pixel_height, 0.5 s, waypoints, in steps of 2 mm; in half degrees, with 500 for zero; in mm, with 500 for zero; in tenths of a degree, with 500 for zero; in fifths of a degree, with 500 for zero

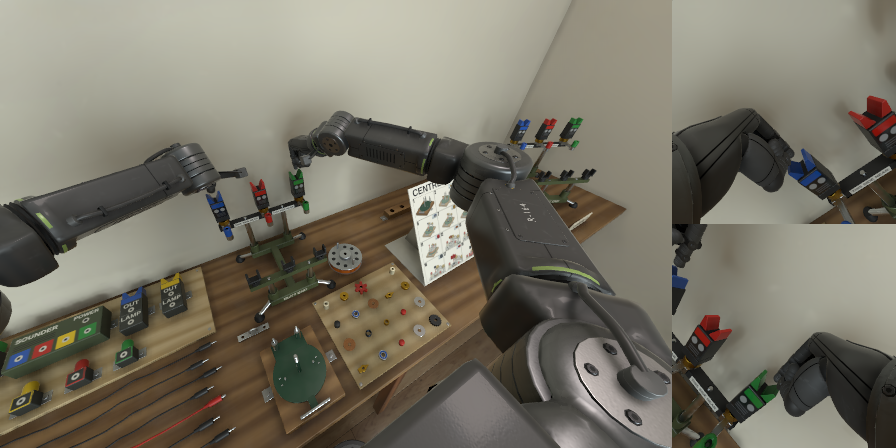R -109 357 611, -24 94 23, -66 -33 67, 0, tips 18 37 68, 14 40 105, 5 37 63, -8 34 56, -19 32 50. L -304 355 502, -16 94 29, 47 33 -82, 0, tips 18 -37 68, 15 -41 105, 5 -37 62, -9 -33 55, -19 -33 50. Base. Head -30 43. Camera 1476, 0 69 73, 100 0 0

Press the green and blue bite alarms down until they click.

R296165559500500500500t500500500i499501500m500500500r500500500l500500500 L209188560t500501500i500500500m500500500r500500500l500500500 B500500500 E500500
